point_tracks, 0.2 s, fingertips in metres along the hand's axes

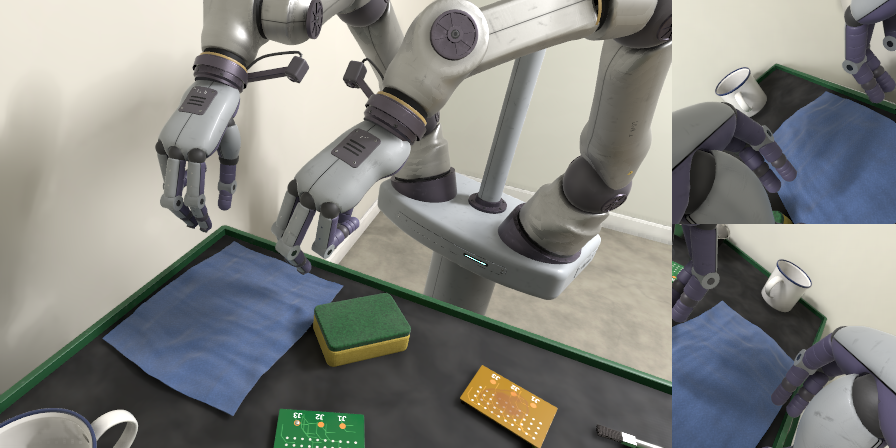R -155 -19 572, -5 86 51, -36 46 -81, 37, tips 16 25 137, 25 79 138, 5 78 138, -11 30 89. L -23 26 514, -17 78 59, 68 -34 65, 37, tips 17 -25 137, 25 -79 138, 6 -78 138, -11 -31 88. Camera 1354, 7 -83 -55
0: (201.0, 113.9, 0.511)
1: (223.7, 198.3, 0.595)
2: (197.2, 218.1, 0.549)
3 thumb: (0.016, 0.025, 0.137)
4 index: (0.025, 0.079, 0.138)
5 middle: (0.005, 0.078, 0.138)
6 ring: (-0.011, 0.030, 0.089)
10: (332.5, 152.6, 0.443)
11: (331.7, 236.8, 0.533)
12: (295.7, 256.0, 0.496)
13 thumb: (0.017, -0.025, 0.137)
14 index: (0.025, -0.079, 0.138)
15 middle: (0.006, -0.078, 0.138)
16 ring: (-0.011, -0.031, 0.088)

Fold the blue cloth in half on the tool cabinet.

0: (188.7, 130.7, 0.502)
1: (213.5, 213.9, 0.586)
2: (185.6, 235.4, 0.540)
3 thumb: (0.017, 0.025, 0.137)
4 index: (0.025, 0.078, 0.138)
6 ring: (-0.011, 0.030, 0.088)
10: (321.2, 172.6, 0.434)
11: (321.8, 254.7, 0.524)
12: (285.3, 276.0, 0.486)
14 index: (0.025, -0.078, 0.137)
15 middle: (0.005, -0.078, 0.138)
16 ring: (-0.011, -0.030, 0.088)
